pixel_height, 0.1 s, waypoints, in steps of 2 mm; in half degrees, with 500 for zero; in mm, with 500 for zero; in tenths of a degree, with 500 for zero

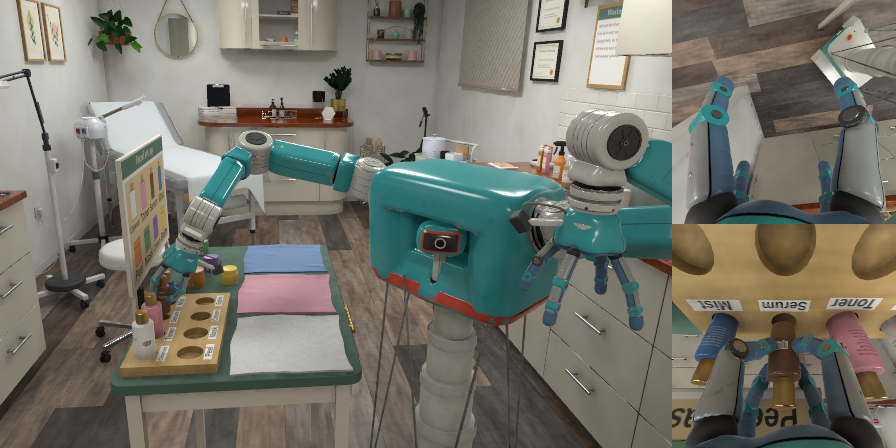R -396 521 1136, -46 89 -6, -53 -33 -78, 30, tips 0 -21 124, 20 0 123, 0 23 124, -23 0 123. L 323 290 631, 0 100 0, -66 -1 75, 126, tips 0 73 123, 73 0 123, 0 -73 123, -73 0 123. Base. Camera 1426, 1 29 96, 100 -2 0

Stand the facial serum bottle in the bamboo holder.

R162296448499500501486t500512494i483500492m500482492r516500493 L576299568500500499500 B500500500
